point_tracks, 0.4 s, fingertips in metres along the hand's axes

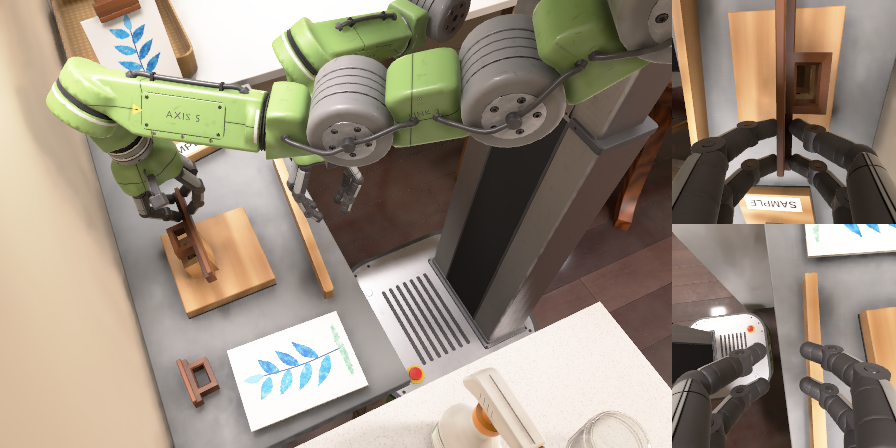R -13 -31 910, 12 82 56, -95 26 -19, 29, tips 18 -23 147, 18 22 146, -18 22 146, -18 -22 146. L -245 -33 868, 17 46 87, -89 45 -6, 7, tips 18 12 146, 18 -11 144, -18 -10 144, -18 12 145. Base. Camera 815, 0 -56 -83
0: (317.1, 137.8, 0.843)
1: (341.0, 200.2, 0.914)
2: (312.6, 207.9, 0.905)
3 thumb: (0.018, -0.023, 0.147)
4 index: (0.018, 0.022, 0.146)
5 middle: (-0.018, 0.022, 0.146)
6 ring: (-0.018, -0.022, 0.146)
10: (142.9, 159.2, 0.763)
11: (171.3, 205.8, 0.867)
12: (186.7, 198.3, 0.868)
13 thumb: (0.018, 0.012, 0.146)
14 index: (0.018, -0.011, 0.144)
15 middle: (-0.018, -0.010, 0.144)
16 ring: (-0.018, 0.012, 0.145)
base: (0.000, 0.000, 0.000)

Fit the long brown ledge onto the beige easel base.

0: (317.1, 137.8, 0.843)
1: (341.0, 200.1, 0.914)
2: (312.5, 207.8, 0.905)
3 thumb: (0.018, -0.023, 0.146)
4 index: (0.018, 0.023, 0.146)
5 middle: (-0.018, 0.023, 0.146)
6 ring: (-0.018, -0.023, 0.146)
10: (143.7, 159.5, 0.766)
11: (174.0, 205.1, 0.870)
12: (185.5, 199.4, 0.871)
13 thumb: (0.019, -0.023, 0.123)
14 index: (0.018, 0.029, 0.116)
15 middle: (-0.018, 0.029, 0.117)
16 ring: (-0.018, -0.032, 0.110)
